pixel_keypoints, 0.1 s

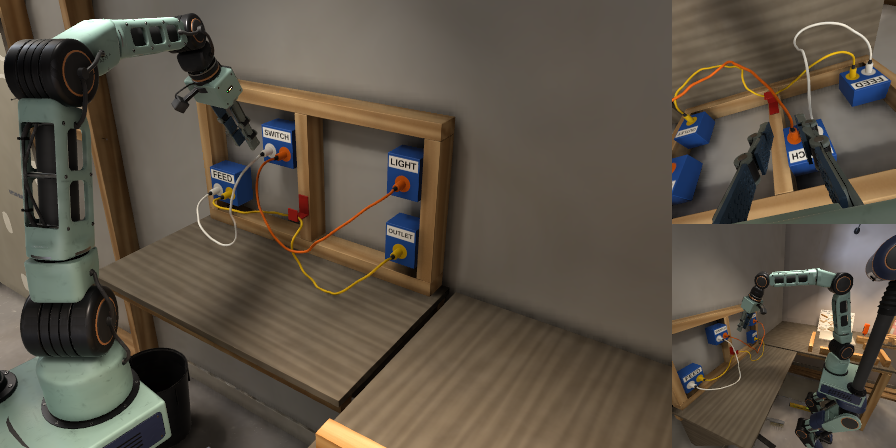R -207 -194 1310, 30 60 74, -80 -27 54, 35. Camera 776, -1 -89 -45

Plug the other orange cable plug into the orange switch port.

R382311498415375497398368498
